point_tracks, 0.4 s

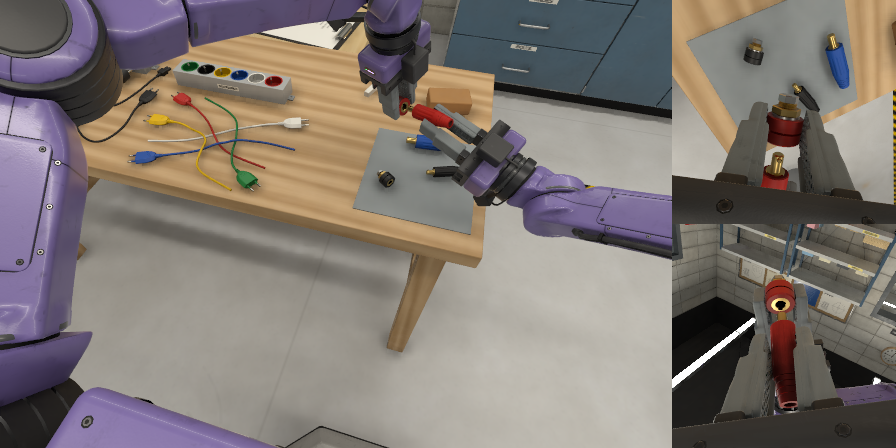R 149 -155 562, -75 -63 21, -65 75 -7, 20. L 100 -195 592, 21 38 90, 69 -71 14, 27. Camera 577, 0 -58 -81
0: (500.0, 168.2, 0.537)
1: (441.8, 110.9, 0.563)
2: (424.9, 130.5, 0.560)
10: (392.7, 38.8, 0.484)
11: (407.6, 91.3, 0.595)
12: (388.0, 111.0, 0.589)

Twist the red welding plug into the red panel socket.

0: (494.4, 163.7, 0.542)
1: (431.9, 113.1, 0.568)
2: (423.6, 123.3, 0.568)
10: (392.8, 38.6, 0.484)
11: (402.1, 96.8, 0.593)
12: (393.7, 105.1, 0.590)
